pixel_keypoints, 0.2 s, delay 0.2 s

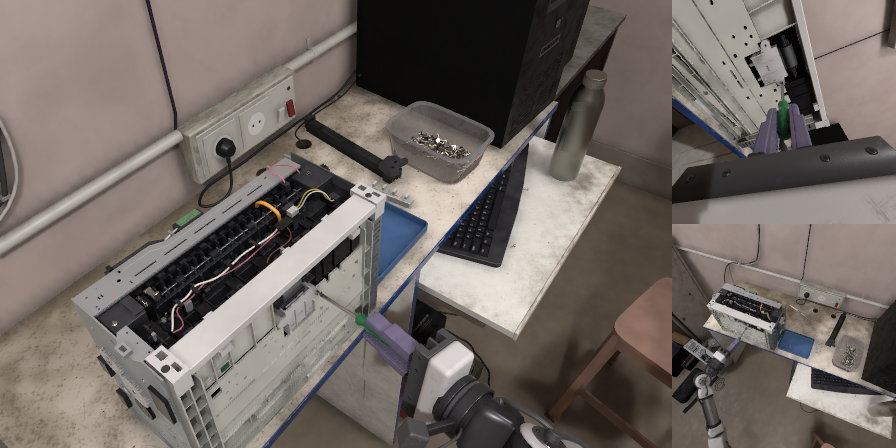R 50 130 688, -65 -50 57, 8 -79 -61, 15. Camera 1521, -1 -71 -70

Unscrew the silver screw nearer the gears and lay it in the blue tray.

R611751501535664495538645509
